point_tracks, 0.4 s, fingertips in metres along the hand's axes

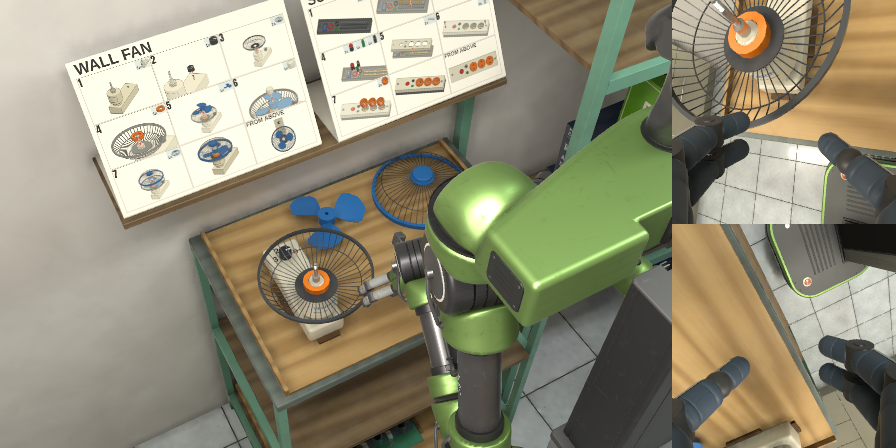R 337 76 1668, -16 76 63, 15 65 -75, 52, tips 0 -35 146, 12 34 147, -12 34 147. L 88 137 1572, -50 38 78, 81 -10 57, 51, tips 0 35 145, 12 -34 147, -12 -34 147. Base. Camera 2354, -1 -64 -77
0: (514.1, 215.5, 1.593)
1: (491.8, 248.2, 1.695)
2: (502.3, 271.7, 1.641)
3 thumb: (0.000, -0.035, 0.146)
4 index: (0.012, 0.034, 0.147)
5 middle: (-0.012, 0.034, 0.147)
10: (415.0, 272.8, 1.478)
11: (393.7, 290.4, 1.592)
12: (365.2, 295.8, 1.551)
13 thumb: (0.000, 0.035, 0.145)
14 index: (0.012, -0.034, 0.147)
15 middle: (-0.012, -0.034, 0.147)
base: (0.000, 0.000, 0.000)

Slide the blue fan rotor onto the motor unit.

0: (576.7, 226.9, 1.596)
1: (551.3, 255.2, 1.704)
2: (557.6, 280.3, 1.651)
10: (412.7, 256.5, 1.486)
11: (386.4, 269.4, 1.600)
12: (358.9, 256.5, 1.565)
13 thumb: (0.000, 0.035, 0.146)
15 middle: (-0.012, -0.033, 0.147)
